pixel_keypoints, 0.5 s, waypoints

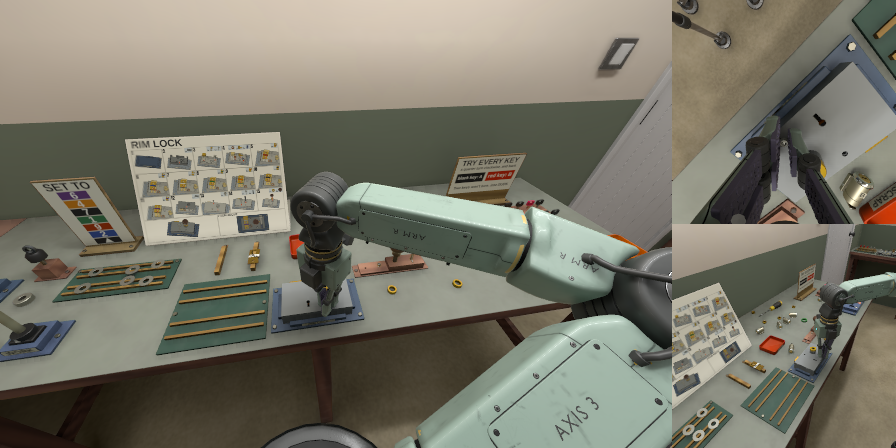R -20 161 503, 0 79 61, -81 -36 47, 7. Base. Camera 490, 0 -79 -61

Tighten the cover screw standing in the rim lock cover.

R486552501492622491484604510 B500500500
